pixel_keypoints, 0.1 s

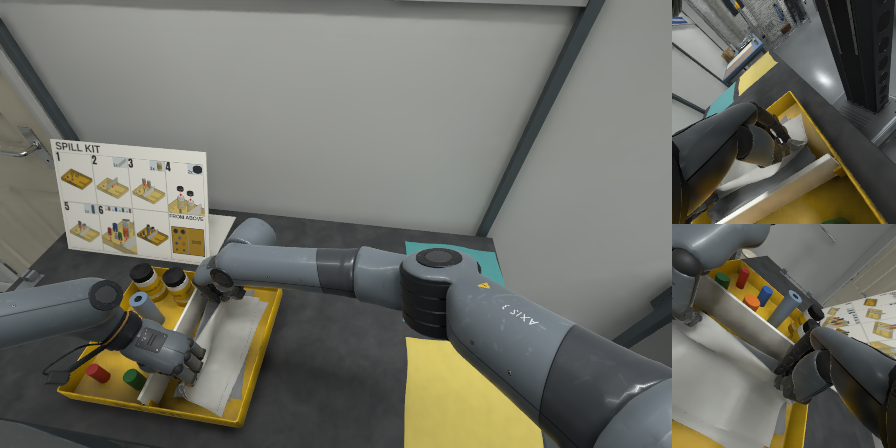R -265 167 736, -1 69 72, -99 -12 9, 0, tips 17 38 122, 24 51 124, 6 47 124, -13 48 121. L -301 292 619, 0 69 72, -99 -10 9, 0, tips 18 -52 121, 25 -67 123, 6 -57 125, -14 -58 121. Base. Head -5 46. Camera 703, 0 -70 -72

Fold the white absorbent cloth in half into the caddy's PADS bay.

R370560500t503525489i499484493m500491495r500500500 L319685500t502484492i499509497m500508496r500500500 B500500500 E499500
